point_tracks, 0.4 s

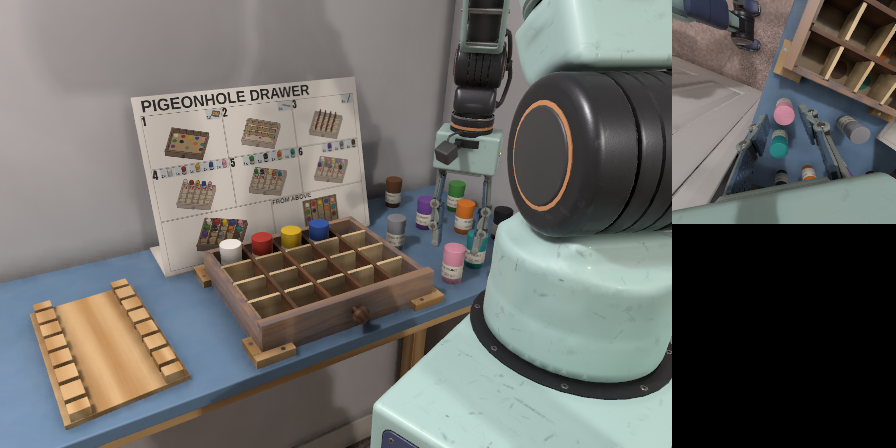R 202 21 881, -2 90 43, -93 -18 33, 52. Camera 489, 2 -90 -44
0: (464.9, 167.5, 0.829)
1: (477.7, 239.3, 0.870)
2: (434.6, 231.4, 0.893)

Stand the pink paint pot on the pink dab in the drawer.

0: (463.2, 177.0, 0.836)
1: (472.6, 247.2, 0.878)
2: (436.5, 240.3, 0.898)
